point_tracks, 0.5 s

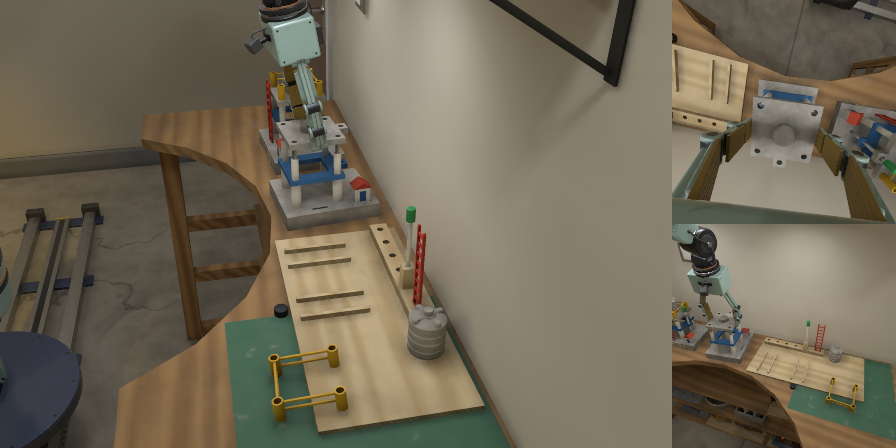R -54 -195 1436, 17 81 56, -30 -50 81, 115. Camera 772, -1 -85 -53
0: (296.8, 72.7, 1.369)
1: (318.0, 140.7, 1.382)
2: (300.0, 114.9, 1.491)

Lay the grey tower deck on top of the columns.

0: (296.9, 78.6, 1.375)
1: (317.3, 145.2, 1.392)
2: (300.8, 121.1, 1.493)
